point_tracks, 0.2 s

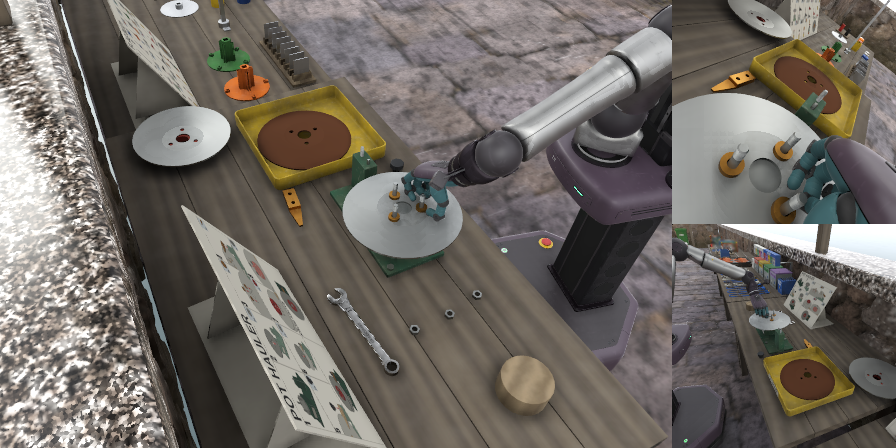R 172 -31 1105, -10 72 69, -58 -60 55, 21, tips 17 22 106, 17 72 107, 6 44 77, -10 41 64, -22 40 58. Base. Camera 1674, 1 -68 -73
0: (433.0, 160.4, 1.022)
1: (426.6, 213.9, 1.093)
2: (412.9, 201.9, 1.116)
3: (0.017, 0.022, 0.106)
4: (0.017, 0.072, 0.107)
5: (0.006, 0.044, 0.077)
6: (-0.010, 0.041, 0.064)
7: (-0.022, 0.040, 0.058)
base: (0.000, 0.000, 0.000)

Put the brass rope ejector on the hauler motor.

0: (434.4, 154.5, 1.011)
1: (427.9, 208.8, 1.082)
2: (414.0, 196.8, 1.105)
3: (0.016, 0.022, 0.107)
5: (0.006, 0.044, 0.075)
6: (-0.010, 0.041, 0.065)
7: (-0.021, 0.040, 0.058)
